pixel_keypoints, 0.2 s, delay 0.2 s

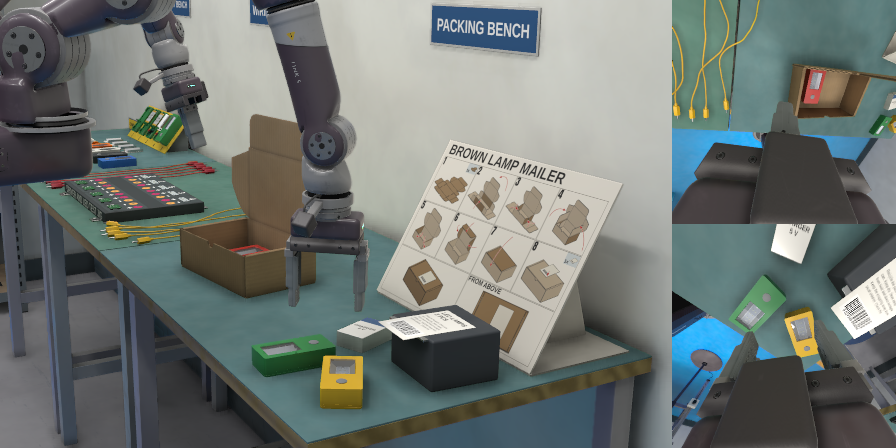R -13 104 1328, -2 96 28, 99 6 -15, 82. L -279 -166 1911, 28 95 12, 53 -4 -85, 0. Base. Camera 546, 0 -97 -25

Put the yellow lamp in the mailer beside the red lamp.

R506547463467672458542676467 L344290500364375500360377500 B500500500
